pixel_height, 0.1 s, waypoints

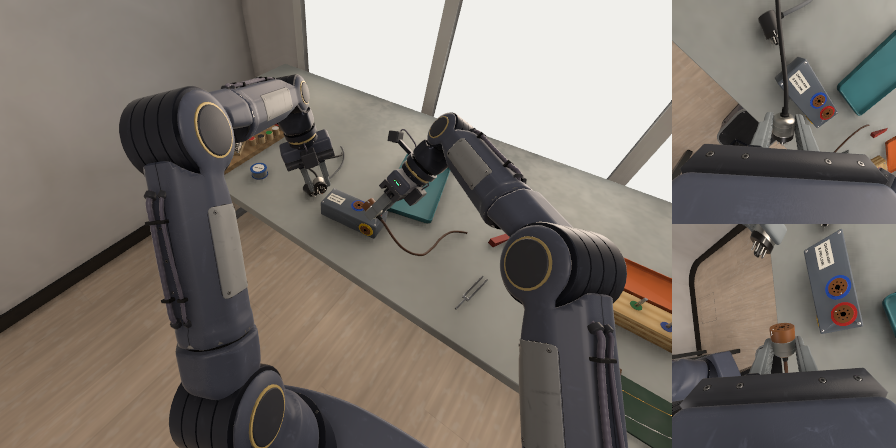R 88 517 493, -56 82 -7, 57 45 69, 30. L -41 515 588, 24 97 -4, 95 -22 23, 30. Camera 655, 0 75 66, 100 0 0

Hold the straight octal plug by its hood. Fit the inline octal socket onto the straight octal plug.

R359210149483535535470 L330179152501527481470
